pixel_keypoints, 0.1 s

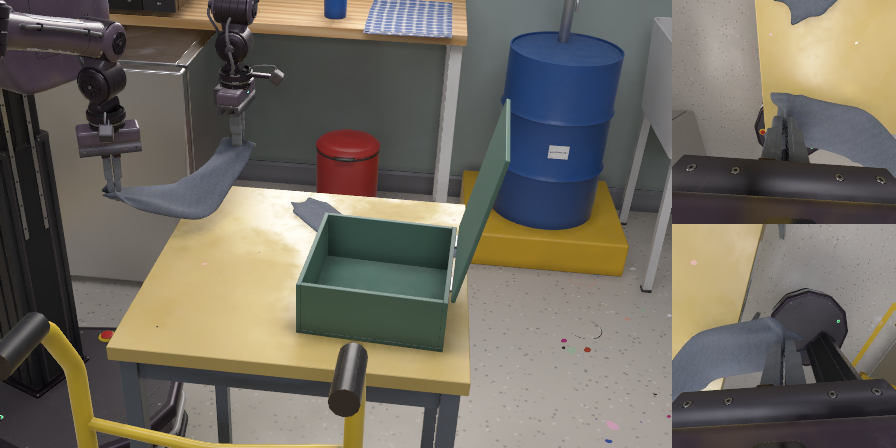R -421 -75 1563, -3 86 50, -95 14 -29, 2. L -209 -183 1760, -3 87 50, -23 48 -85, 4. Base. Camera 862, 3 -87 -50

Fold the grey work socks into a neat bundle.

R272353500284439499275441500 L400292500401373502404369498 B490557453
